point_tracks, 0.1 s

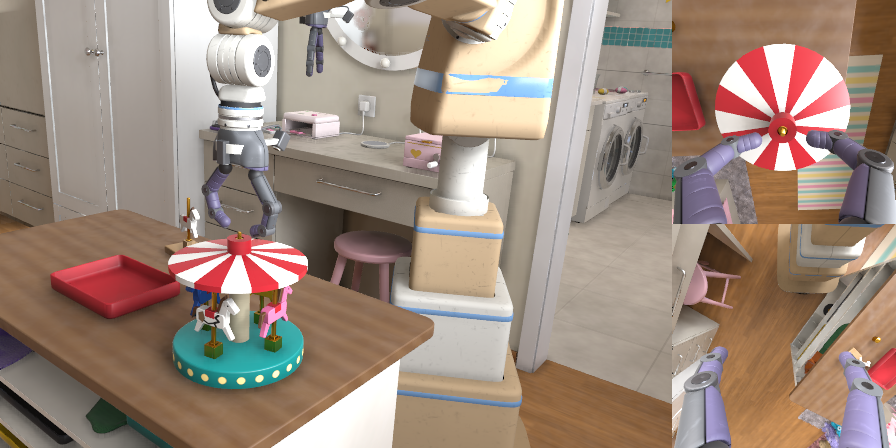R -51 -376 1479, -5 95 30, -13 29 -95, 126, tips 0 -74 146, 0 74 147. L -135 12 858, -5 95 29, 78 22 -58, 46, tips 0 31 130, 0 -31 131. Base. Camera 1177, 5 -95 -30
0: (315.8, 15.6, 1.443)
1: (318.6, 66.5, 1.548)
2: (308.5, 69.4, 1.409)
3: (0.000, -0.074, 0.146)
4: (0.000, 0.074, 0.147)
10: (239.5, 147.0, 0.823)
11: (255.4, 237.1, 0.839)
12: (223.3, 226.4, 0.877)
13: (0.000, 0.031, 0.130)
14: (0.000, -0.031, 0.131)
base: (0.000, 0.000, 0.000)

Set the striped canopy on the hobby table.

0: (315.8, 15.6, 1.443)
1: (318.7, 66.5, 1.548)
2: (308.6, 69.3, 1.409)
10: (239.7, 158.6, 0.828)
11: (255.6, 248.0, 0.844)
12: (223.6, 236.8, 0.882)
